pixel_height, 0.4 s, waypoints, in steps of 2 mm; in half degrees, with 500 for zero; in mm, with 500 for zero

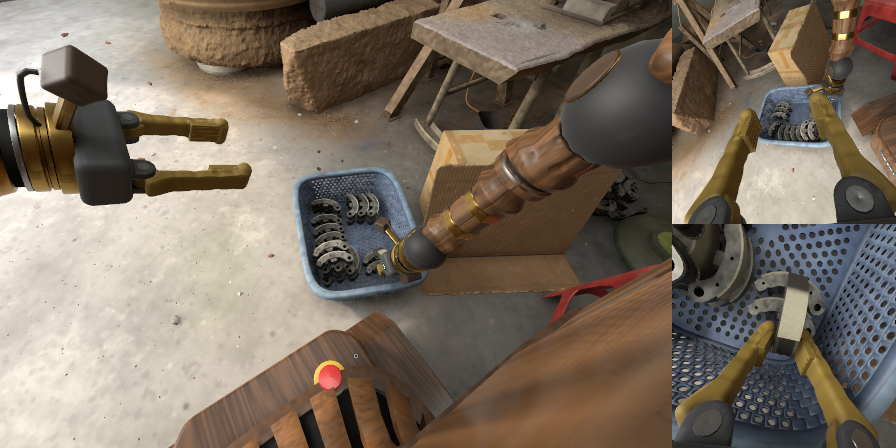R 131 604 327, -10 94 32, 95 0 31, 18. L -120 204 250, 76 42 50, 48 16 -86, 55. Camera 660, 1 80 60, 100 -1 0

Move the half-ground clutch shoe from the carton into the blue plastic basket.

R388269025500500500482
